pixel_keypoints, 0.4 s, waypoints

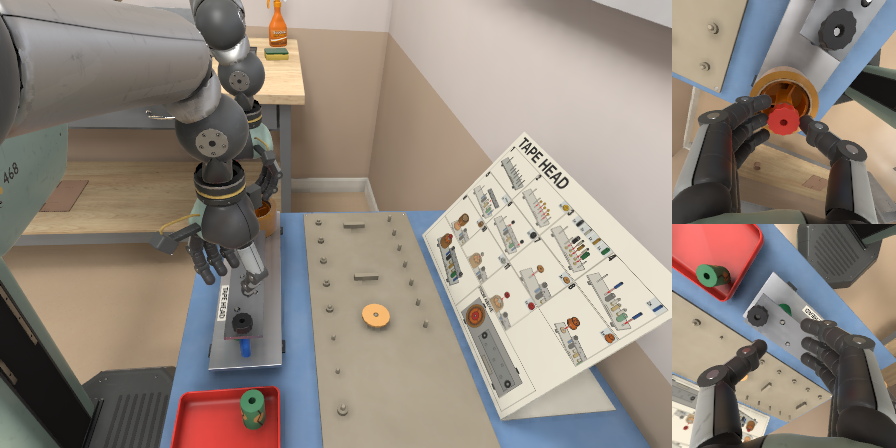R -148 76 586, -6 78 63, -78 -43 46, 39, tips 0 -29 145, 23 27 147, 0 28 147, -23 27 146. L -172 -69 816, -7 78 63, -85 28 -44, 34, tips 0 26 145, 23 -23 147, 0 -26 147, -23 -24 146. Base. Camera 583, 7 -77 -63

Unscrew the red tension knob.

R388479500412593498384561501t500500500i500500500m500500500r500500500 L410367499413456497417440502t500477490i500510497m500514496r500511497 B500500500
